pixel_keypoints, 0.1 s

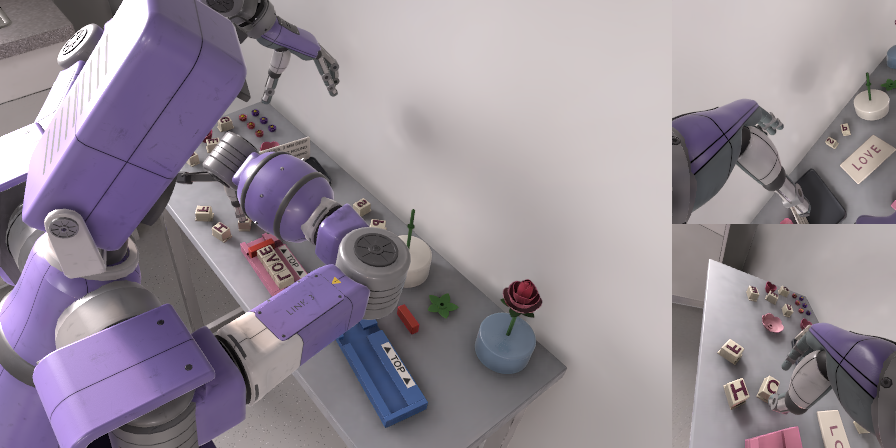R -175 -35 1126, -1 70 72, -1 -72 70, 24, tips 15 19 124, 15 74 125, 6 43 74, -10 40 66. L -63 -228 1037, -1 70 71, -97 18 -19, 96, tips 15 12 123, 21 -106 124, 4 -106 125, -13 -107 122. Base. Camera 1718, 1 -70 -72

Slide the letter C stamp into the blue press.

R400400503406484504408463501t500500500i500500500m500500500r500500500 L461207500 B500500500
